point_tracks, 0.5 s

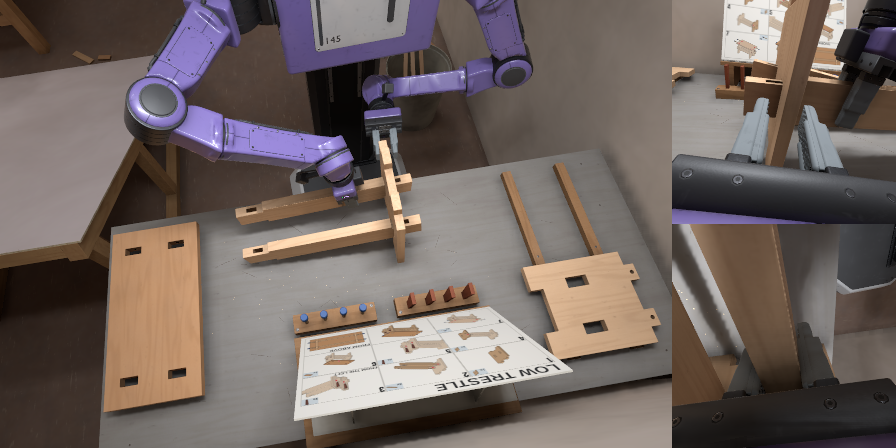R 38 -67 1042, 23 35 91, -18 -90 39, 28. L 128 -181 1047, 4 90 -43, -99 9 9, 32. Base. Camera 1031, -4 -39 -92
0: (339.3, 174.7, 0.933)
1: (351.8, 204.8, 1.033)
2: (348.0, 187.9, 1.052)
10: (381.2, 114.2, 1.099)
11: (375.3, 152.6, 1.050)
12: (395.8, 150.5, 1.045)
base: (0.000, 0.000, 0.000)

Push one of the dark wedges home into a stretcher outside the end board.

0: (339.6, 173.9, 0.931)
1: (350.6, 199.3, 1.036)
2: (349.1, 192.3, 1.044)
10: (417.4, 124.7, 1.108)
11: (397.5, 158.0, 1.062)
12: (417.3, 158.7, 1.041)
